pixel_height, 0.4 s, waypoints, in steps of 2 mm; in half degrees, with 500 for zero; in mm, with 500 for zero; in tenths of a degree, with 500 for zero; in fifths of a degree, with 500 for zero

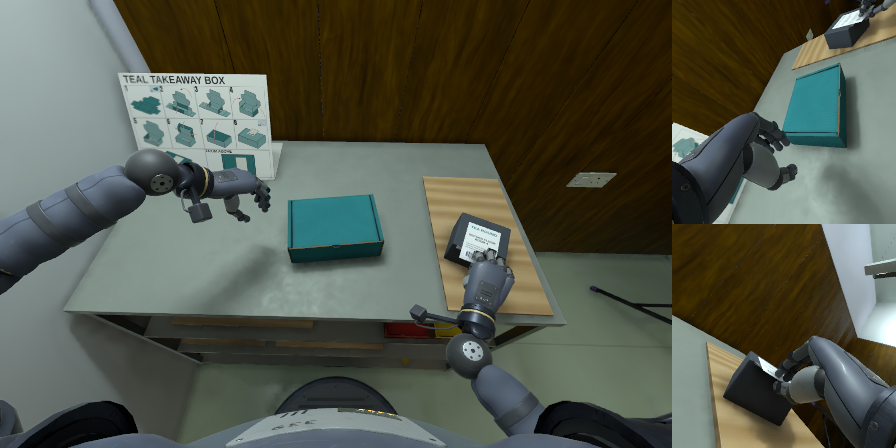R 319 550 297, 37 57 73, 26 -82 51, 4, tips 15 37 125, 21 55 126, 4 56 125, -13 53 122, -27 53 109. L -184 484 386, 7 100 6, -75 9 -65, 29, tips 15 -25 124, 21 -69 126, 4 -69 126, -13 -70 121, -28 -72 109. Base. Head 0 54. Camera 1437, 0 81 59, 100 0 0

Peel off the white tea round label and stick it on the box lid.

R476259443500500500496t501509496i500492498m500496499r501498499l500496500 L254211476500500500501t501500500i500500500m500500500r500500500l500500500
